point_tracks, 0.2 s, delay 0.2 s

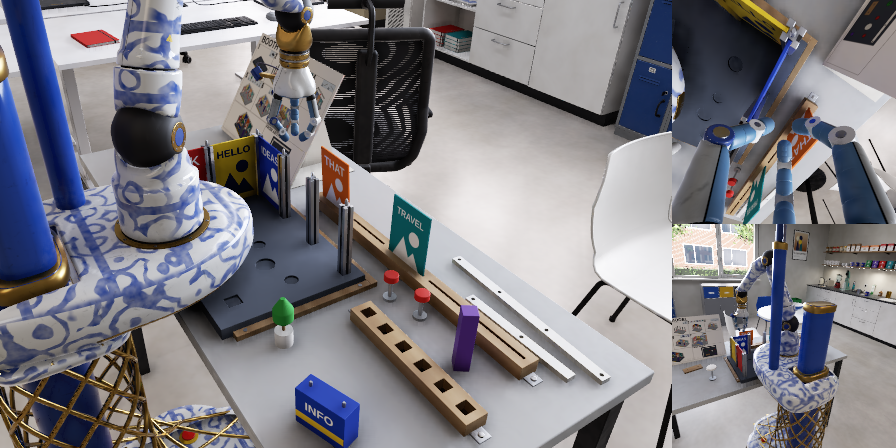R -89 -194 1294, -3 84 53, 83 -27 48, 23, tips 0 -21 146, 16 10 146, -16 10 145. Base. Camera 735, 2 -84 -54
0: (293.4, 77.5, 1.229)
1: (284.6, 134.3, 1.283)
2: (302.3, 130.2, 1.304)
3: (0.000, -0.021, 0.146)
4: (0.016, 0.010, 0.146)
5: (-0.016, 0.010, 0.145)
base: (0.000, 0.000, 0.000)

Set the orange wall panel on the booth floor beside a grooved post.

0: (332.5, 87.3, 1.234)
1: (321.8, 143.6, 1.288)
2: (340.5, 138.9, 1.310)
3: (0.000, -0.022, 0.146)
4: (0.019, 0.011, 0.147)
5: (-0.019, 0.011, 0.147)
